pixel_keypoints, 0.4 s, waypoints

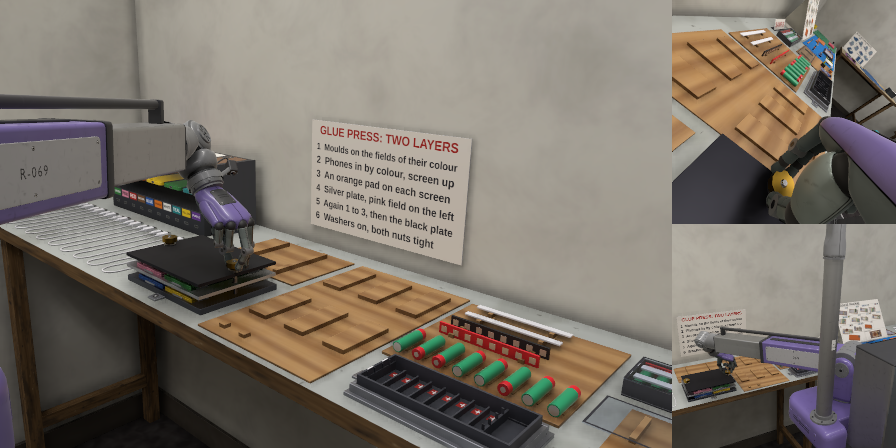R -180 65 1113, -2 96 26, 74 19 -65, 19, tips 13 31 121, 24 62 122, 6 67 122, -8 28 65, -17 31 57. Base. Camera 1237, 2 -96 -27

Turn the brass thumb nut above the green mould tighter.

R398456499393550497405556500t499500500i500501500m500501500r500501500l501500500 B500500500
